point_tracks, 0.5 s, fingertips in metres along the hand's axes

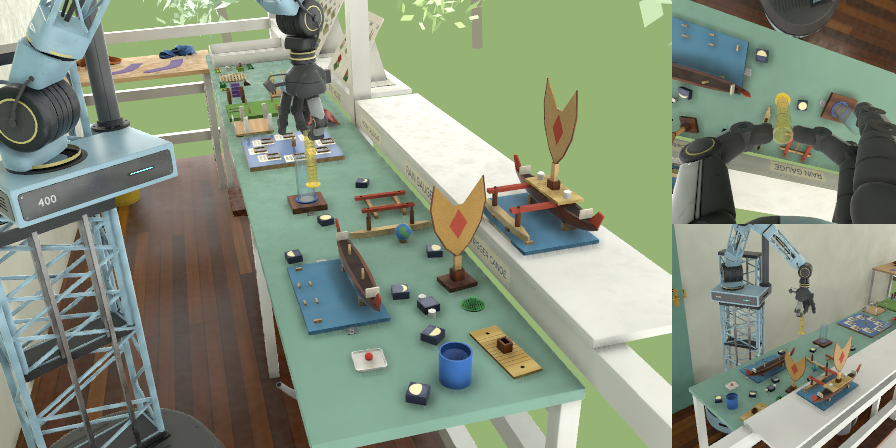R -65 -212 1633, 6 90 43, -44 -36 82, 20, tips 0 -24 158, 30 100 175, 0 19 160, -30 100 175. Camera 781, -6 -90 -43
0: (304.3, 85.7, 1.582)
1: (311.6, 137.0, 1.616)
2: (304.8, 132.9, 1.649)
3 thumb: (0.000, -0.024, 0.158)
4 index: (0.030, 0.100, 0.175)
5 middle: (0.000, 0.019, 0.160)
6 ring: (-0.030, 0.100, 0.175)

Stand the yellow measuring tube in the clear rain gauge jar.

0: (298.7, 66.9, 1.686)
1: (304.8, 114.7, 1.728)
2: (299.8, 112.7, 1.747)
3 thumb: (0.000, -0.018, 0.155)
4 index: (0.030, 0.099, 0.175)
5 middle: (0.000, 0.010, 0.156)
6 ring: (-0.030, 0.099, 0.175)
